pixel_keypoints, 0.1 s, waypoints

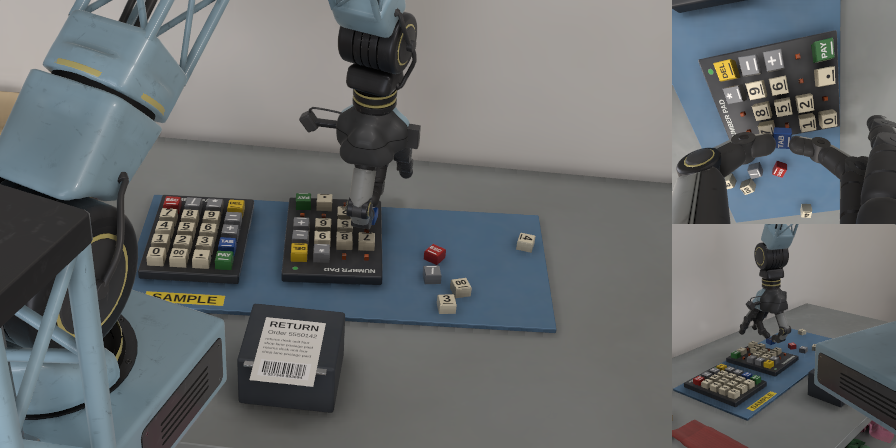R 48 -20 1621, -2 80 60, 26 -57 78, 15, tips 0 -22 158, 30 111 167, 0 16 160, -30 113 167. Camera 998, 3 -81 -58

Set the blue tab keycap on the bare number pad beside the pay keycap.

R473356523472466525473454518t500508496i500491506m500488494r500495503
